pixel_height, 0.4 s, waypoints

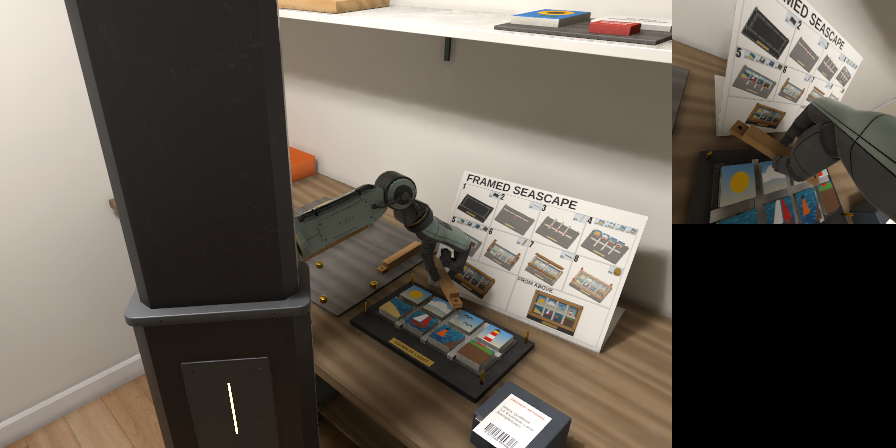R 224 676 1007, 0 100 0, 99 0 15, 7, tips 20 39 148, 21 75 150, 8 54 76, -14 51 68. Base. Camera 782, -1 47 88, 100 3 0

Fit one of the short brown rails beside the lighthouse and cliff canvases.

R470296105499551500493t501509497i501491498m500499500r500500500 B500500500
